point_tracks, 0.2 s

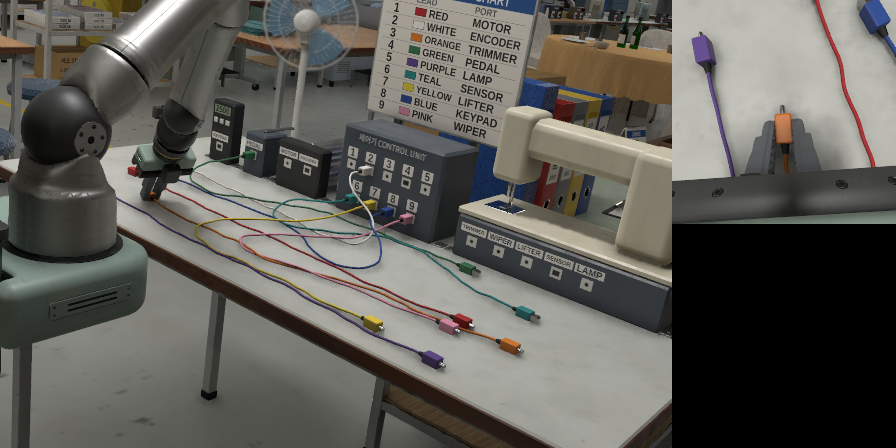R -376 -63 1738, -42 64 64, 79 -9 61, 15. Base. Camera 1364, 14 -94 -32
0: (167.1, 151.0, 1.661)
1: (141.9, 192.6, 1.727)
2: (157.6, 191.4, 1.748)
base: (0.000, 0.000, 0.000)

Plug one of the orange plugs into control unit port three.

0: (167.2, 150.9, 1.660)
1: (145.3, 192.3, 1.732)
2: (154.4, 191.6, 1.744)
